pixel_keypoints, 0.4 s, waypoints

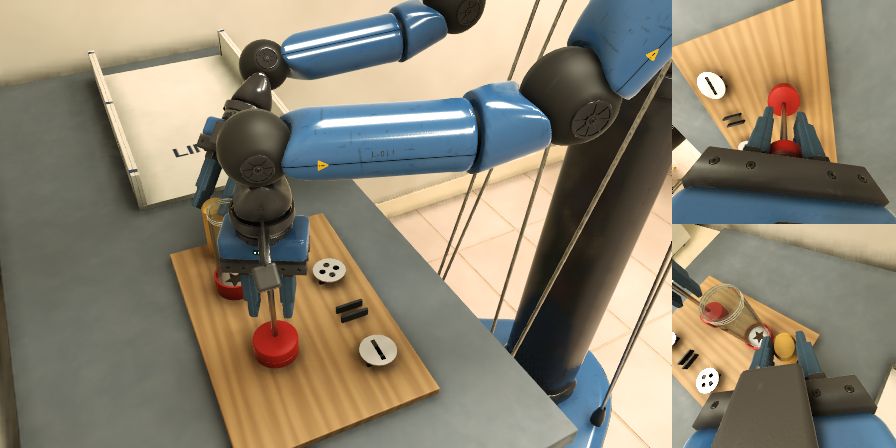R -179 -28 860, -32 94 -10, -91 -27 32, 34. L -79 96 716, 0 76 65, -100 -3 4, 31. Base. Camera 642, 1 -76 -65

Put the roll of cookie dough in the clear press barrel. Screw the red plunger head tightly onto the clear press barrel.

R404323472390445473361432472 L424462459416582463451582465 B500500500
